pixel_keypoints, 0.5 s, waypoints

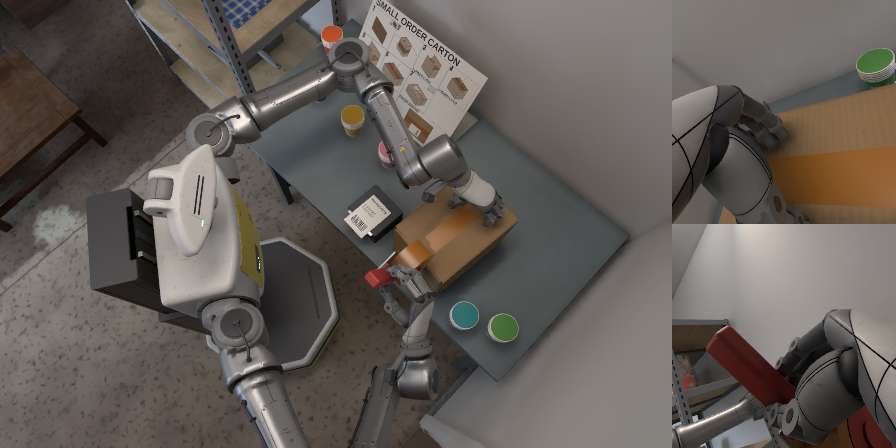R 111 111 1020, -58 -74 33, 57 -66 -48, 17, tips 15 31 133, 25 65 135, 7 63 134, -11 61 131. L 337 -26 1204, 8 34 94, -91 -36 21, 78, tips 11 -4 134, 25 -98 135, 6 -97 135, -11 -98 131. Base. Camera 1374, -7 -32 -95

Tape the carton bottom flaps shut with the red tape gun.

R587644500548581496554572503t491532487i497481492m500494498r500497499 L640456509615475507649493507t500497500i500500500m500500500r500500500 B500500500
